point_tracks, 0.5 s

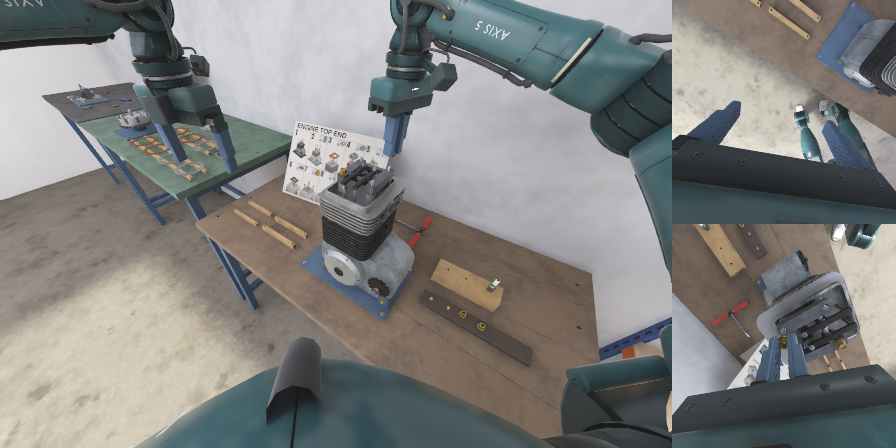R 113 -151 445, 0 74 68, -81 39 -42, 11. L -244 -119 415, 0 73 68, 94 23 -25, 110. Base. Head -7 43. Camera 581, 0 -73 -68
0: (404.3, 75.7, 0.364)
1: (397.2, 145.0, 0.452)
2: (386.2, 148.9, 0.439)
10: (171.0, 83.9, 0.333)
11: (232.3, 164.6, 0.399)
12: (176.6, 153.1, 0.432)
base: (0.000, 0.000, 0.000)
head: (-0.127, 0.749)

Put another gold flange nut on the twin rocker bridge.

0: (403.3, 84.8, 0.372)
1: (395.7, 151.4, 0.459)
2: (386.5, 154.8, 0.448)
10: (171.0, 83.9, 0.333)
11: (232.3, 164.5, 0.399)
12: (176.7, 153.2, 0.432)
head: (-0.124, 0.749)
